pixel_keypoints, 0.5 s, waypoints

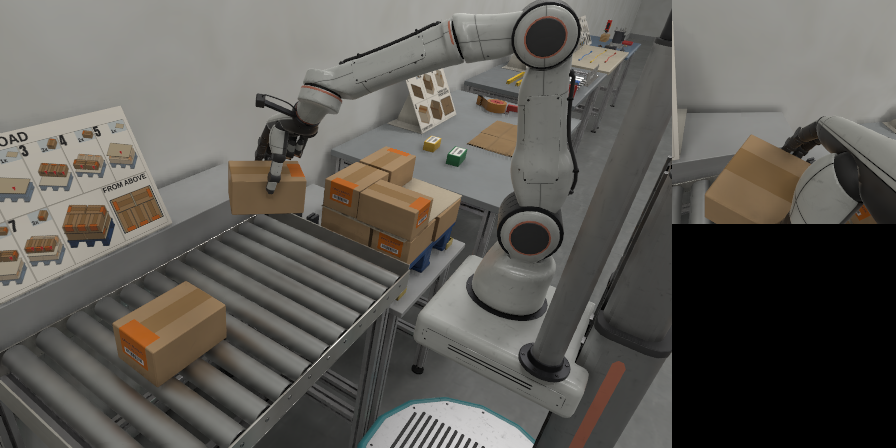R -166 -124 1202, -34 83 44, -25 -53 81, 111, tips 21 2 177, 34 135 178, 9 135 178, -14 61 79, -31 60 72. Base. Camera 816, 9 -86 -51

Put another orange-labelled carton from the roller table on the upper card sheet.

R514331566496407577501381565t501534499i499482501m500482499r500500500l501500500 B500500500
